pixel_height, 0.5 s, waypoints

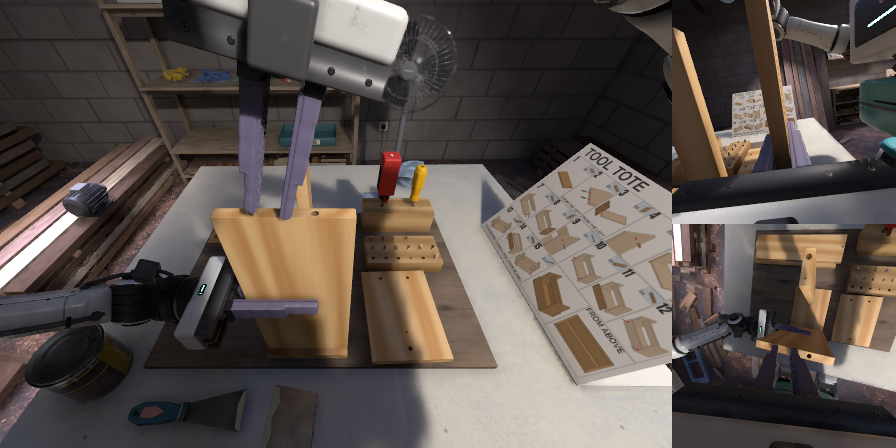R -64 153 200, -26 97 0, 97 26 0, 22. L -38 337 201, 100 -1 -1, -1 0 -100, 15. Base. Head 0 43. Camera 528, 0 68 73, 100 0 0

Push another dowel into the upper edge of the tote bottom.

R268197377500500499501 L309298188500500500485 B500500500 E501500
